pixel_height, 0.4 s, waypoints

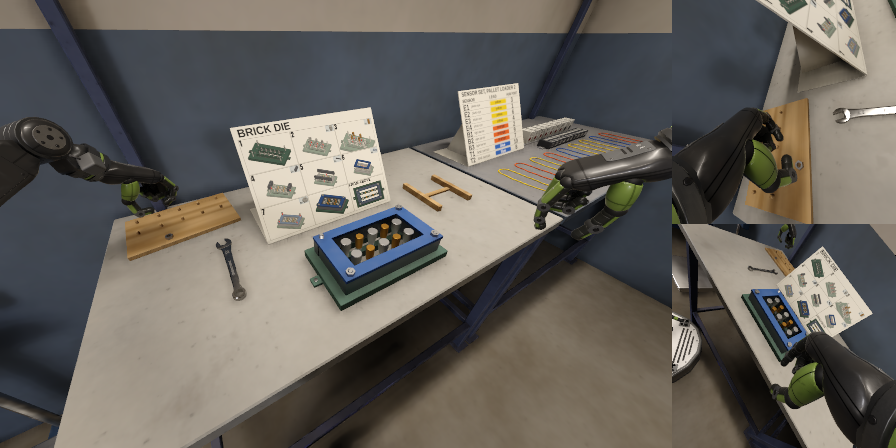R 356 238 293, 0 100 0, -87 0 50, 19, tips 15 23 124, 15 71 126, 7 43 74, -10 40 66, -21 40 60. L -424 330 470, 1 100 -1, -46 0 -89, 13, tips 18 -27 106, 17 -67 107, 6 -44 74, -10 -41 66, -21 -39 60. Base. Camera 439, 0 62 78, 100 0 0

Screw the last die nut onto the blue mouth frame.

R560226202500500500501t500500500i500500499m500500500r500500500l500500500 L164230035500472501501t501501500i501499500m500500500r500500500l501500499 B500500500
